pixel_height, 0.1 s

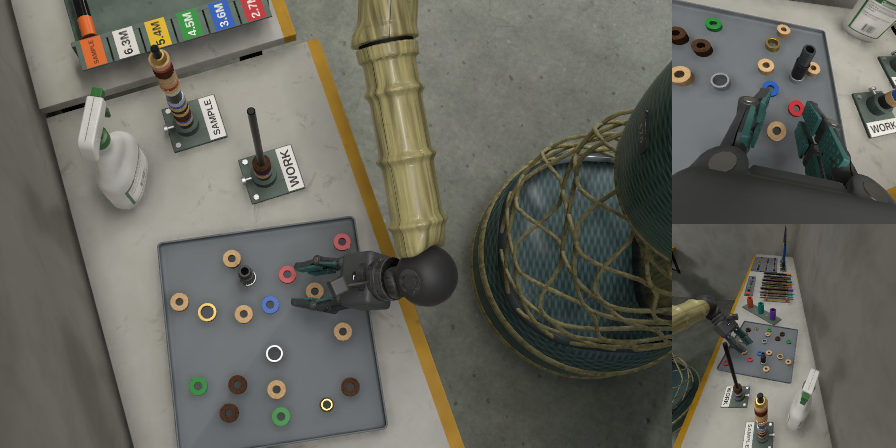R -7 1308 220, -71 71 5, 8 0 100, 44. Camera 1371, 2 97 24, 100 -2 0

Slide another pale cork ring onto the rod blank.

R310286057
